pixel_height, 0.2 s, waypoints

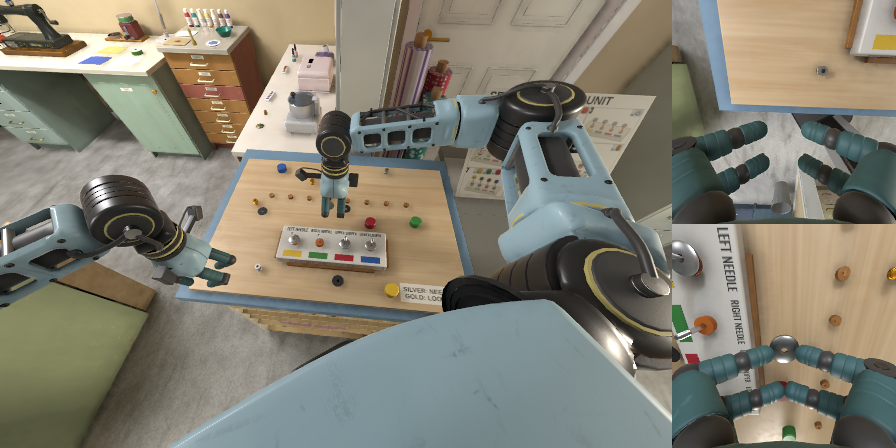R -2 478 376, 0 100 1, 9 -1 100, 17, tips 19 -16 109, 19 17 109, -19 8 104, -19 -7 104. L -261 439 166, 0 100 0, 100 0 -6, 28, tips 19 22 109, 19 -22 109, -19 -22 109, -19 22 109. Base. Head -27 56. Camera 557, 0 83 56, 100 0 0

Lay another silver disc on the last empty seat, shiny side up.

R328223093499500500485t500506497i500491495m500502502r500498502 L207276117500500500501t500500500i500500500m500500500r500500501
